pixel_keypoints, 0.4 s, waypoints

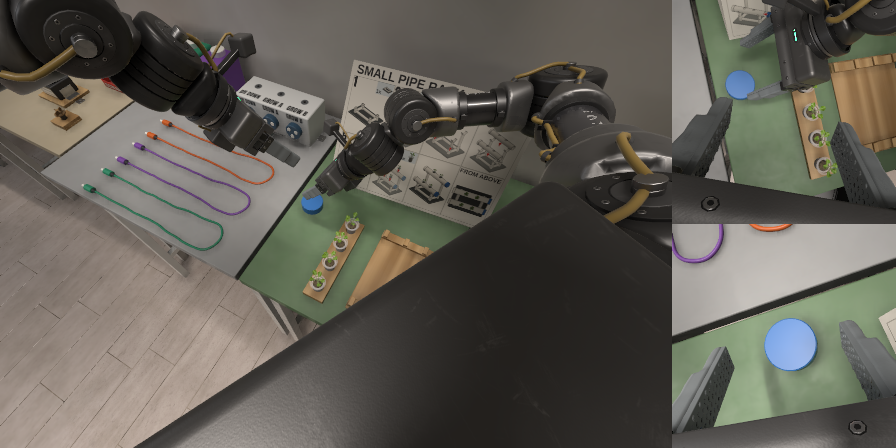R -41 -98 718, -55 18 81, 53 -68 51, 80. L -98 -131 507, 47 20 86, 62 62 -48, 74. Base. Head -33 59. Camera 663, 0 -52 -85

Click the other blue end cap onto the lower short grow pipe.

R501448605466487601485446588 L384326500 B500500500
